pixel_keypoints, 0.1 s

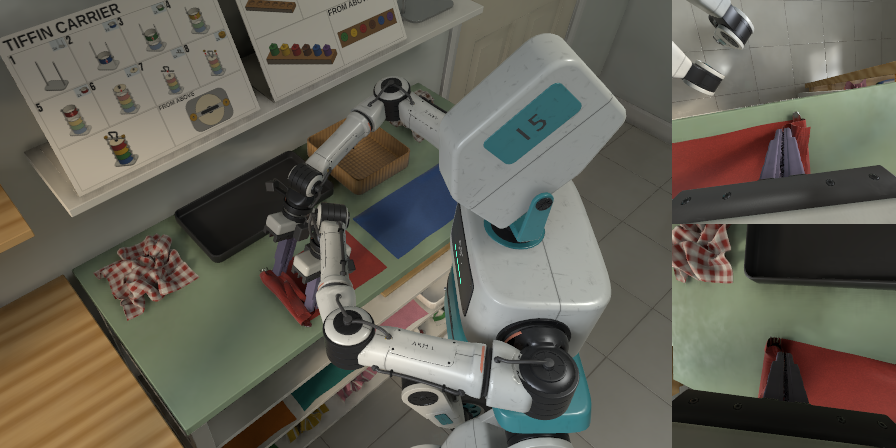R -136 110 1428, -27 80 54, 71 -22 67, 3. L -56 186 1366, -18 77 62, -74 31 -60, 2. Base. Camera 1942, 0 -67 -74

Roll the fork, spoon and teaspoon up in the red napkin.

R454508500439569498448564502 L484562500470621498480614501 B500500500
